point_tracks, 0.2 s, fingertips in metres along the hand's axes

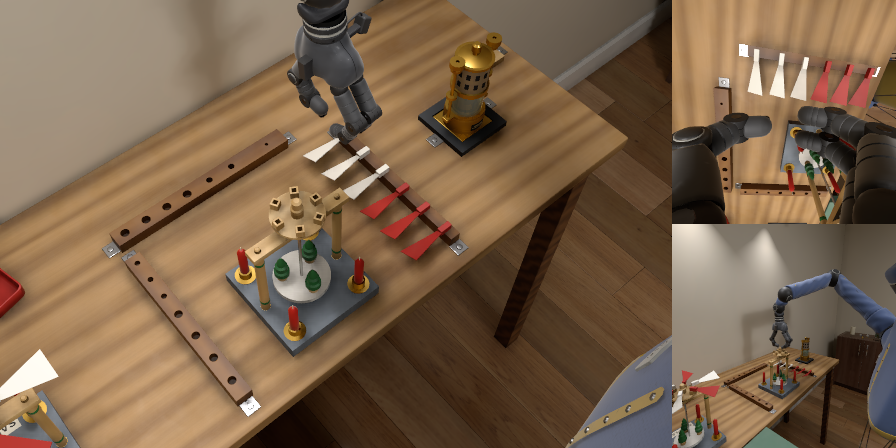R -5 -158 1240, 5 59 81, 70 56 -45, 27, tips 0 -25 158, 15 24 160, -15 24 160. Base. Camera 1972, 0 -55 -84
0: (327.1, 60.8, 1.143)
1: (321.0, 112.0, 1.250)
2: (342.2, 127.3, 1.229)
3 thumb: (0.000, -0.025, 0.158)
4 index: (0.015, 0.024, 0.160)
5 middle: (-0.015, 0.024, 0.160)
base: (0.000, 0.000, 0.000)

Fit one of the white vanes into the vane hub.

0: (332.6, 63.3, 1.193)
1: (327.2, 111.8, 1.301)
2: (347.1, 126.9, 1.280)
